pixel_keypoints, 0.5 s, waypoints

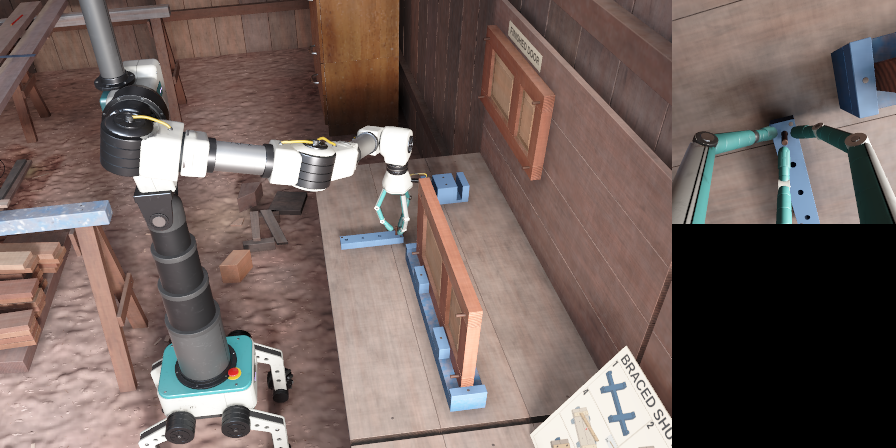R 180 10 1857, 5 78 62, -62 51 -60, 20, tips 0 -16 199, 14 8 200, -14 8 200. Base. Camera 1972, -5 -78 -62

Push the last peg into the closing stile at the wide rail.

R560454500561501497558506503t500510500i490494500m510494500
